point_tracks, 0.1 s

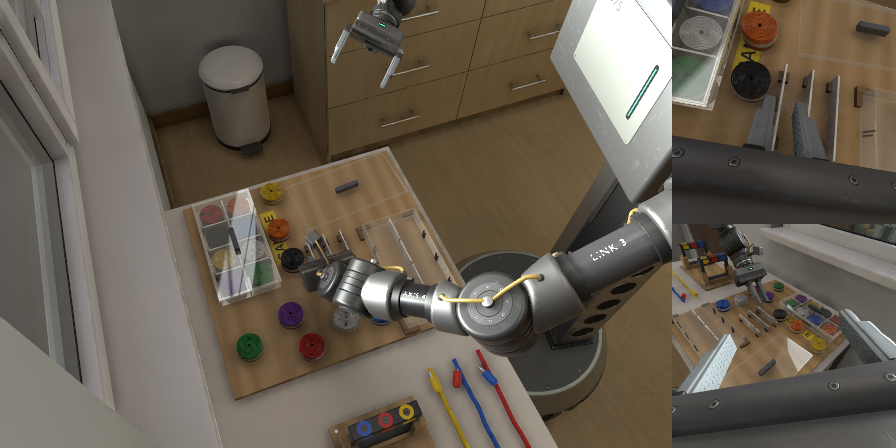R 53 -338 1230, -41 88 -25, -90 -44 -7, 110. L -37 76 1202, -25 -17 95, 94 -29 19, 19. Base. Camera 1852, 0 -55 -83
0: (380.7, 25.1, 1.260)
1: (385.8, 81.8, 1.234)
2: (332.7, 54.8, 1.225)
10: (331.2, 273.0, 1.087)
11: (326.4, 255.7, 1.205)
12: (309.0, 261.2, 1.198)
base: (0.000, 0.000, 0.000)

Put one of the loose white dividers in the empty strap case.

0: (380.8, 25.1, 1.259)
1: (386.0, 81.9, 1.234)
2: (332.9, 54.8, 1.225)
10: (330.3, 275.2, 1.101)
11: (325.8, 258.6, 1.220)
12: (308.6, 264.2, 1.212)
